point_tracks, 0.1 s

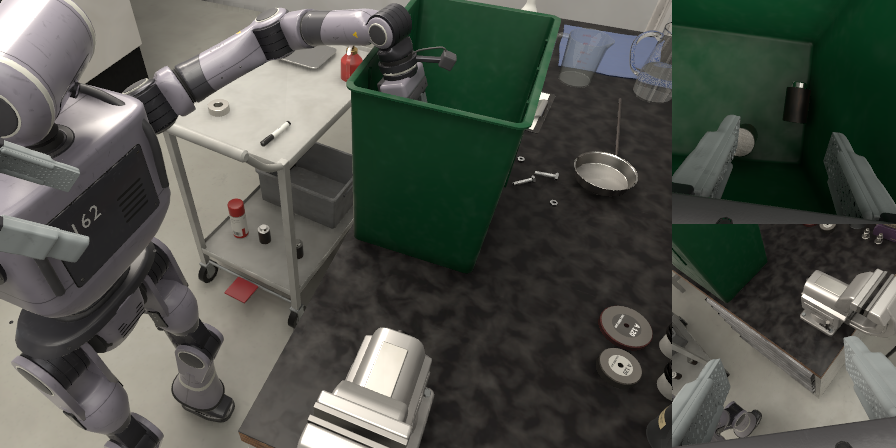R -269 -14 509, 65 26 71, 40 68 -62, 94. L 155 -177 991, 31 77 56, -46 63 -62, 70. Camera 870, 0 -69 -72
0: (-83.7, 167.9, 0.423)
1: (61.3, 173.4, 0.544)
2: (69.5, 249.6, 0.473)
10: (400.2, 73.9, 0.924)
11: (406.0, 144.1, 0.963)
12: (422.9, 119.9, 1.019)

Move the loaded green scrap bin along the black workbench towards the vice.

0: (-85.0, 167.8, 0.423)
1: (60.4, 173.2, 0.543)
2: (68.4, 249.5, 0.473)
10: (398.8, 51.7, 0.896)
11: (411.7, 124.2, 0.928)
12: (427.7, 100.1, 0.985)
